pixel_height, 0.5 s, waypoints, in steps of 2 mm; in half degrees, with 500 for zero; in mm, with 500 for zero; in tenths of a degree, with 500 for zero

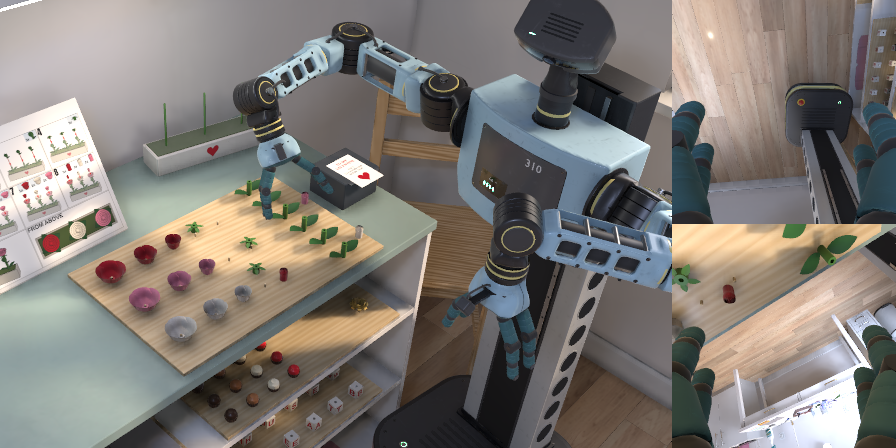R 3 1038 1435, 42 83 -36, 89 -30 34, 112, tips 19 -66 131, 19 66 131, -19 66 131, -19 -66 131. L 304 925 948, 0 100 0, -65 0 76, 112, tips 19 66 131, 19 -66 131, -19 -66 131, -19 66 131. Base. Camera 2012, 5 61 79, 100 -8 0

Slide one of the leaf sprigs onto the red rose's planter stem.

R316168493480453529500t500500500i500500500m500500500r500500500 L487339543500500500500 B500500500
